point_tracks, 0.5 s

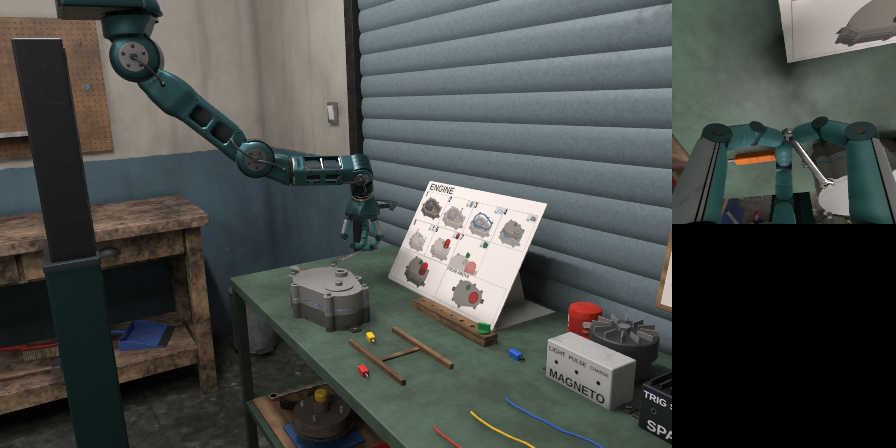R 72 71 1494, -1 97 23, -22 22 -95, 9, tips 0 -11 136, 18 10 136, -6 4 137. Base. Camera 520, -5 -97 -24
0: (361.8, 206.2, 1.466)
1: (361.8, 247.1, 1.507)
2: (360.0, 249.9, 1.480)
3: (0.000, -0.011, 0.136)
4: (0.018, 0.010, 0.136)
5: (-0.006, 0.004, 0.137)
base: (0.000, 0.000, 0.000)

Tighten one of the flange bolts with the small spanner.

0: (360.1, 207.0, 1.457)
1: (359.8, 248.6, 1.494)
2: (358.5, 250.5, 1.475)
3: (0.001, -0.005, 0.131)
4: (-0.003, 0.005, 0.122)
5: (0.008, 0.001, 0.125)
